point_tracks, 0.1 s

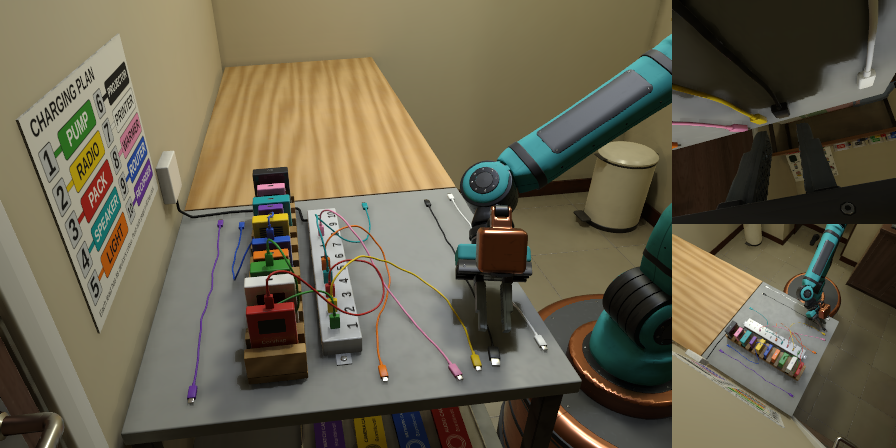R 242 152 794, -7 93 -37, 99 3 -13, 24. Base. Camera 1399, -4 -85 -53
0: (490.6, 248.2, 0.838)
1: (478.7, 321.5, 0.796)
2: (508.3, 323.1, 0.791)
base: (0.000, 0.000, 0.000)

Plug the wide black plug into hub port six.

0: (491.0, 263.4, 0.834)
1: (479.1, 338.0, 0.792)
2: (508.8, 339.6, 0.787)
